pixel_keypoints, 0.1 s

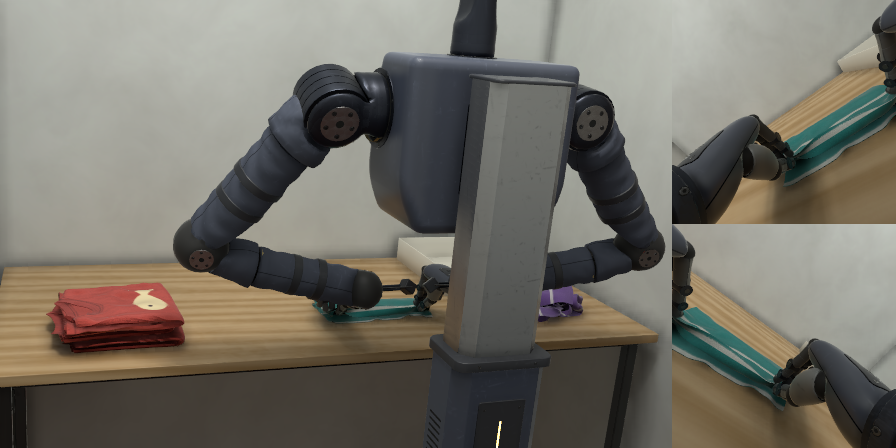R 184 169 1757, -31 67 67, -27 -74 61, 0, tips 15 36 126, 22 49 125, 4 51 126, -13 47 122, -28 49 109. L 5 173 1689, -18 67 72, 22 74 -63, 0, tips 17 -39 125, 21 -53 126, 4 -53 126, -13 -47 122, -27 -49 109. Base. Camera 610, 7 -97 -24

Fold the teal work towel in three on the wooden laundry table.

R605565500585623500581612500t501520493i499492497m500495498r500500500l500500500 L513571500503630500500619500t499484494i500510497m501505497r500500500l500500500 B500500500
